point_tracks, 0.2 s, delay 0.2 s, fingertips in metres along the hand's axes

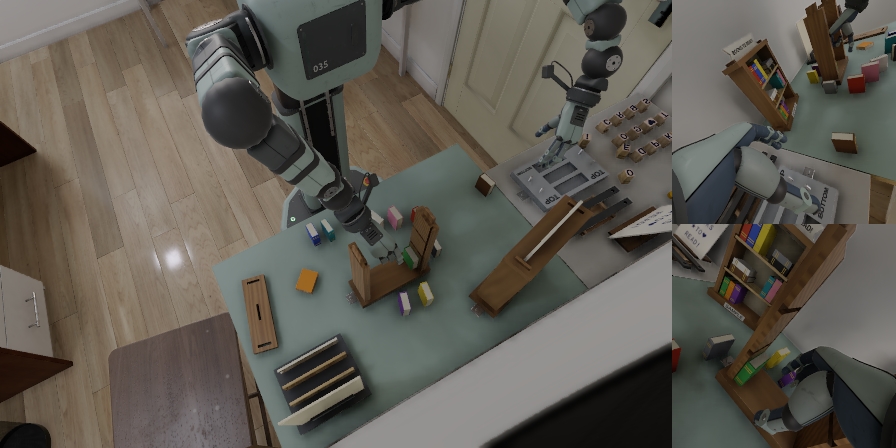R 120 61 861, 31 39 86, 58 64 -50, 38, tips 13 5 105, 12 74 105, 5 37 62, -8 34 55. L 482 -178 891, -22 41 88, 13 -89 45, 75, tips 13 5 105, 20 -83 105, 5 -84 105, -8 -34 55. Base. Camera 891, -9 -45 -89
0: (376.5, 229.9, 0.757)
1: (379.7, 241.6, 0.875)
2: (396.5, 258.8, 0.846)
3 thumb: (0.013, 0.005, 0.105)
4 index: (0.012, 0.074, 0.105)
5 middle: (0.005, 0.037, 0.062)
6 ring: (-0.008, 0.034, 0.055)
10: (581.4, 112.7, 0.785)
11: (538.6, 131.2, 0.912)
12: (543.2, 163.7, 0.870)
13 thumb: (0.013, 0.005, 0.105)
14 index: (0.020, -0.083, 0.105)
15 middle: (0.005, -0.084, 0.105)
16 ring: (-0.008, -0.034, 0.055)
base: (0.000, 0.000, 0.000)

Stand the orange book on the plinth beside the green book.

0: (347.3, 212.6, 0.788)
1: (337.8, 245.9, 0.884)
2: (358.6, 256.8, 0.858)
3 thumb: (0.013, 0.004, 0.105)
5 middle: (0.005, 0.036, 0.062)
6 ring: (-0.008, 0.033, 0.056)
10: (581.5, 112.7, 0.785)
11: (538.7, 131.2, 0.912)
12: (543.3, 163.7, 0.870)
14 index: (0.019, -0.083, 0.105)
15 middle: (0.005, -0.084, 0.106)
